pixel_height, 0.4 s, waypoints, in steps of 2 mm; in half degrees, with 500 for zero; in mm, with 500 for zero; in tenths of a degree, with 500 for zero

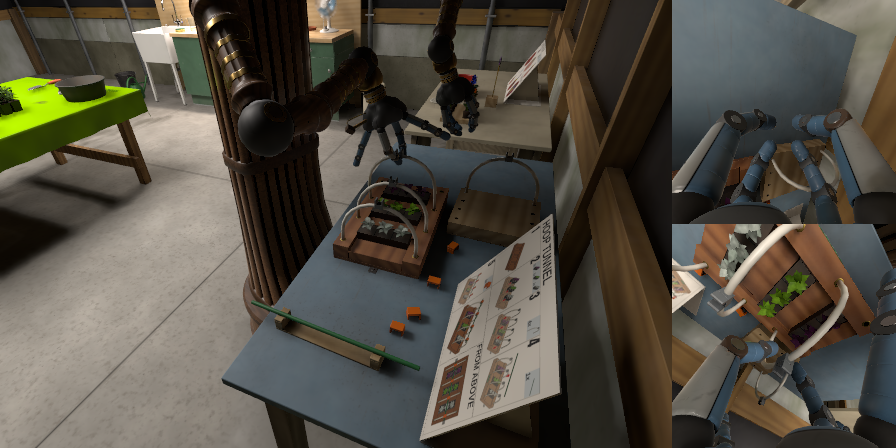R 173 488 1018, 40 91 -14, 37 -2 93, 30, tips 0 -25 179, 146 0 158, 0 24 179, -146 0 158. L 443 510 1278, 40 91 -9, 81 -30 50, 39, tips 0 30 179, 29 0 179, 0 -29 179, -29 0 179. Base. Camera 1510, -2 58 81, 100 4 0

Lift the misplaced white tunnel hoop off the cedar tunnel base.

R398152515502499496501t500499500i501500500m500500500r500500500 L464126500500501501499t500500500i500500500m500500500r500500500 B500500500
